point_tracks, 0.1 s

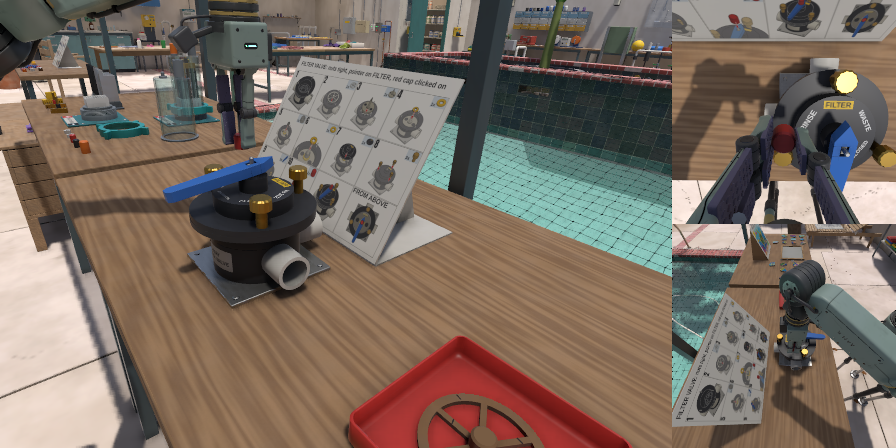R -138 -134 589, -4 89 45, 62 38 -69, 22. Camera 331, 3 -89 -45
0: (235.3, 43.2, 0.535)
1: (235.1, 129.1, 0.603)
2: (247.9, 135.3, 0.574)

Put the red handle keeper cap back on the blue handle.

0: (238.8, 27.3, 0.494)
1: (239.6, 122.2, 0.559)
2: (250.4, 126.9, 0.536)
